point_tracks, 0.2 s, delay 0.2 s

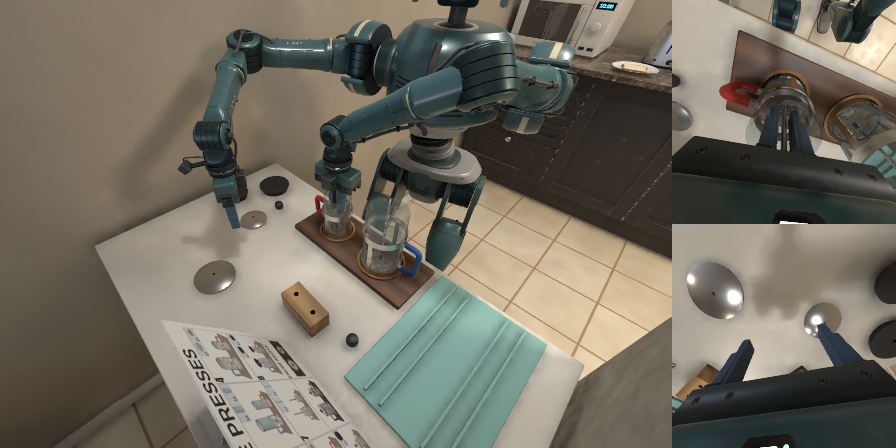R -259 -34 786, 1 73 68, -23 -66 71, 90. L 4 -48 808, 0 73 69, 79 42 -45, 15. Base. Camera 1424, 0 -73 -68
0: (222.6, 170.6, 0.704)
1: (234.6, 224.1, 0.747)
2: (234.7, 197.1, 0.825)
10: (336.6, 166.3, 0.725)
11: (341.8, 207.6, 0.800)
12: (331.6, 202.4, 0.815)
base: (0.000, 0.000, 0.000)

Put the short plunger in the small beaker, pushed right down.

0: (222.5, 170.5, 0.704)
1: (234.6, 224.1, 0.747)
2: (234.6, 197.1, 0.825)
10: (336.8, 163.5, 0.719)
11: (343.1, 205.8, 0.793)
12: (330.5, 199.5, 0.812)
